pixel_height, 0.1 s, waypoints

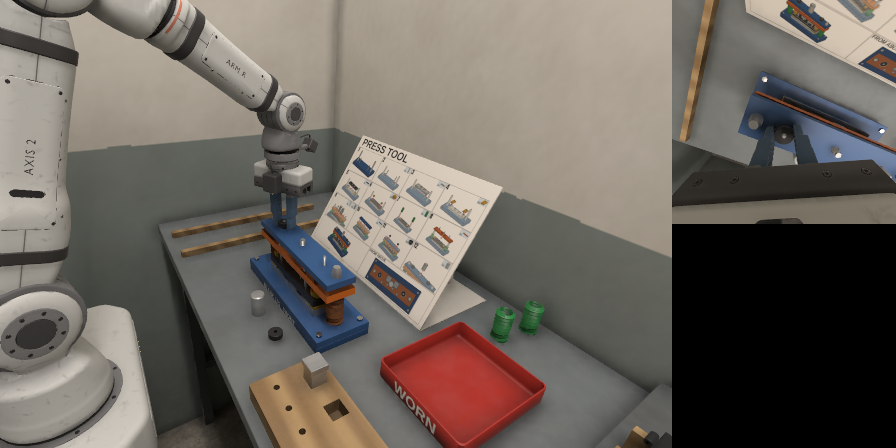R -93 348 714, 1 100 1, 87 0 -49, 24. Base. Camera 490, 2 44 90, 100 -4 0

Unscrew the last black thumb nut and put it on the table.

R283220142500441500476 B500500500
